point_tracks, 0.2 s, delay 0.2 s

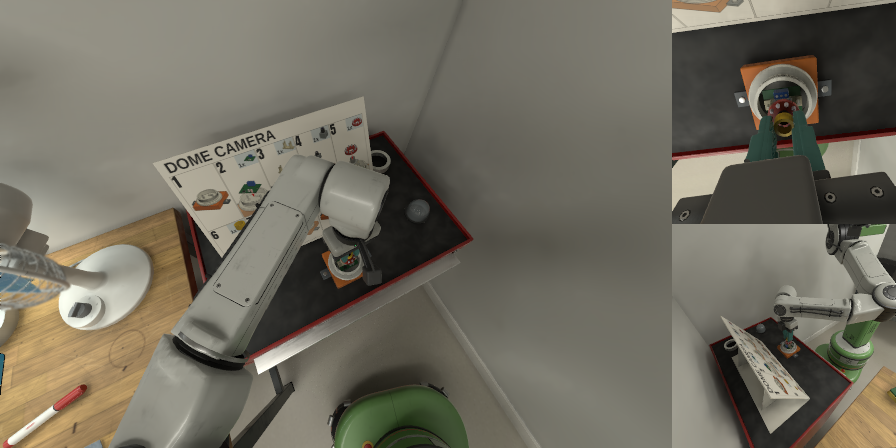R 28 62 497, 0 44 90, 87 -44 21, 20. Base. Head -11 64. Camera 571, 0 -44 -90
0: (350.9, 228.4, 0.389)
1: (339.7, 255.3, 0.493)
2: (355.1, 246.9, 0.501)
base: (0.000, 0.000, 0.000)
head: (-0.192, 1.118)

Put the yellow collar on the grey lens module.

0: (350.4, 230.7, 0.396)
1: (340.4, 256.1, 0.500)
2: (353.7, 248.9, 0.507)
head: (-0.193, 1.116)
